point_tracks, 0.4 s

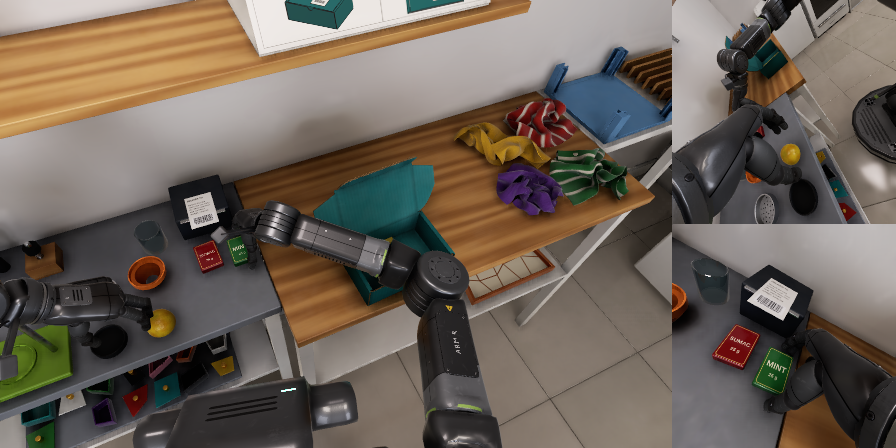R -207 51 970, -24 65 73, -40 -75 53, 86, tips 15 -4 124, 24 97 125, 6 97 125, -9 40 65, -21 39 60. L -366 181 719, -1 59 81, -90 35 -27, 65, tips 15 -7 125, 24 -87 125, 6 -87 125, -10 -40 66, -22 -39 60. Base. Camera 833, 1 -59 -81
0: (248.8, 210.1, 0.883)
1: (251.0, 263.7, 0.942)
2: (237.7, 227.8, 0.998)
3: (0.015, -0.004, 0.124)
4: (0.024, 0.097, 0.125)
5: (0.006, 0.097, 0.125)
6: (-0.009, 0.040, 0.065)
7: (-0.021, 0.039, 0.060)
10: (85.6, 298.6, 0.622)
11: (92.1, 341.0, 0.708)
12: (144.3, 319.8, 0.730)
13: (0.015, -0.007, 0.125)
14: (0.024, -0.087, 0.125)
15: (0.006, -0.087, 0.125)
16: (-0.010, -0.040, 0.066)
17: (-0.022, -0.039, 0.060)
base: (0.000, 0.000, 0.000)

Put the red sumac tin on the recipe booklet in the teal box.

0: (249.0, 210.4, 0.884)
1: (250.6, 262.2, 0.946)
2: (238.6, 229.9, 0.997)
3: (0.015, 0.001, 0.124)
4: (0.024, 0.092, 0.125)
5: (0.007, 0.092, 0.125)
6: (-0.010, 0.040, 0.066)
7: (-0.021, 0.039, 0.059)
10: (85.5, 298.7, 0.622)
11: (92.0, 341.0, 0.708)
12: (144.3, 319.8, 0.731)
14: (0.023, -0.088, 0.125)
15: (0.006, -0.088, 0.125)
16: (-0.010, -0.040, 0.067)
17: (-0.021, -0.039, 0.060)
